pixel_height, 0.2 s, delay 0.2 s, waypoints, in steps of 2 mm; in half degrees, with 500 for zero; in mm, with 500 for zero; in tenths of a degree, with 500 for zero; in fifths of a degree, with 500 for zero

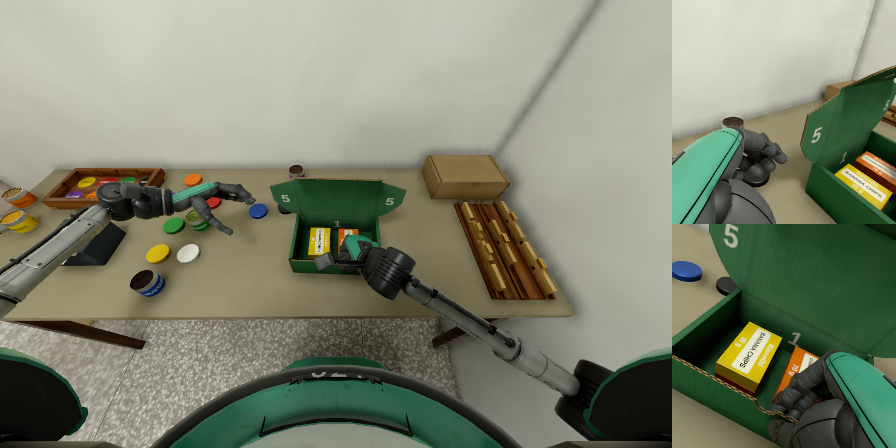R 18 503 253, -27 96 1, 0 -1 100, 0, tips 16 43 123, 21 55 125, 4 55 124, -13 55 121, -27 53 110. L -239 427 351, 72 66 -19, -40 17 -90, 80, tips 15 1 125, 21 -94 126, 4 -94 125, -12 -95 122, -28 -95 107. Base. Head 0 49. Camera 1345, 0 80 60, 100 0 0

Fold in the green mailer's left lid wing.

R343267416499500498500t502524489i499487494m500494498r501497499l500499500 L244212457500500500501t500500500m500499500r500499500l501500500 B500499500 E499500
